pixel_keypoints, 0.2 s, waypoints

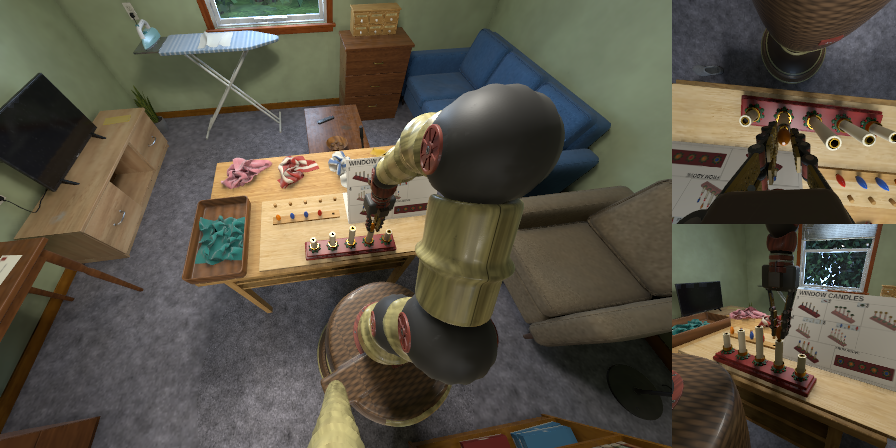R 141 6 862, 0 52 85, -96 24 -15, 19. Camera 925, 0 -52 -85

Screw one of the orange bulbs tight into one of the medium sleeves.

R540474500541499500529503500
